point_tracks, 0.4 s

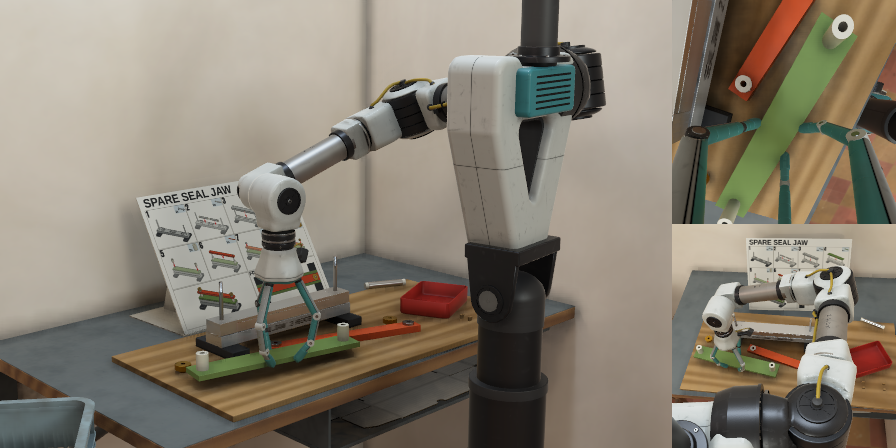R -100 238 1849, 0 98 22, 53 18 -83, 57, tips 0 -45 199, 26 16 198, -25 16 198. Base. Camera 674, 0 -98 -22
0: (278.3, 291.2, 1.823)
1: (268.8, 349.2, 1.881)
2: (289.8, 361.7, 1.817)
3: (0.000, -0.045, 0.199)
4: (0.026, 0.016, 0.198)
5: (-0.025, 0.016, 0.198)
base: (0.000, 0.000, 0.000)

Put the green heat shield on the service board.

0: (278.2, 296.7, 1.824)
1: (270.7, 355.7, 1.877)
2: (287.5, 365.9, 1.825)
3: (0.000, -0.020, 0.195)
4: (0.023, -0.001, 0.195)
5: (-0.023, -0.001, 0.195)
